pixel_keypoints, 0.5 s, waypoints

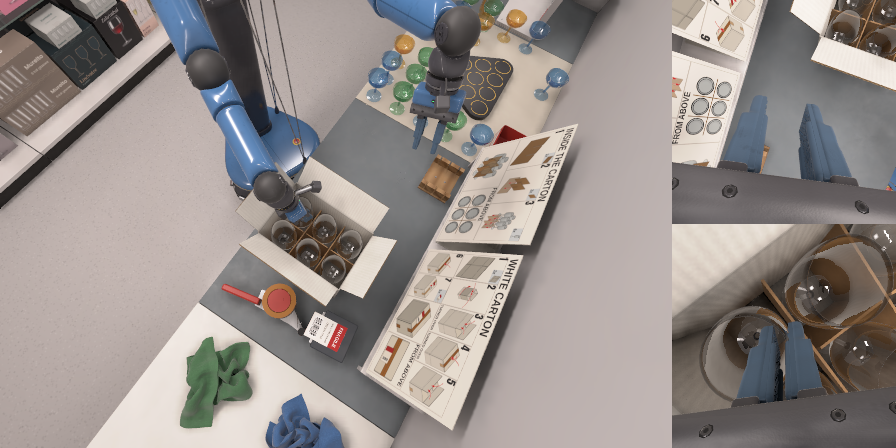R -91 -27 955, 29 26 92, 49 78 -38, 10. L 201 -179 713, -4 69 72, -91 -32 26, 30. Base. Camera 1105, 7 -32 -94

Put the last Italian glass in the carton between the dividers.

R452466499466478502472493497 L603301500 B500500500
